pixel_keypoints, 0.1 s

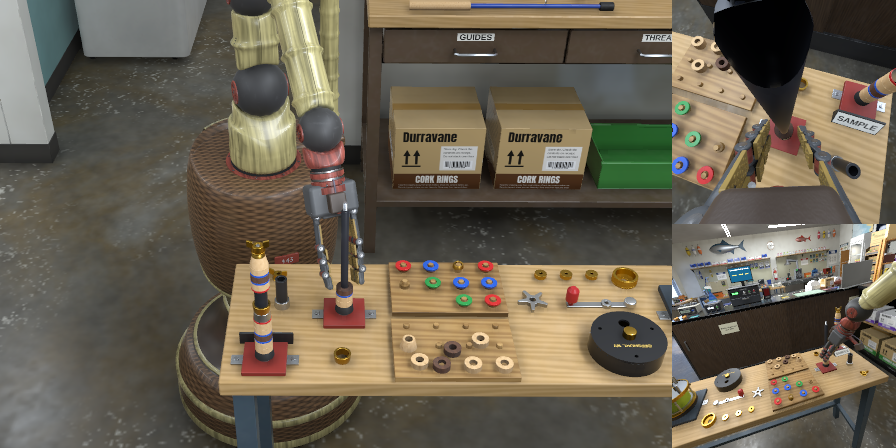R 12 97 1670, 15 97 19, -94 20 -28, 44. Base. Camera 1153, 0 -81 -59

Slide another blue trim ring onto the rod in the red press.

R496468515521553515490564514 B500500500
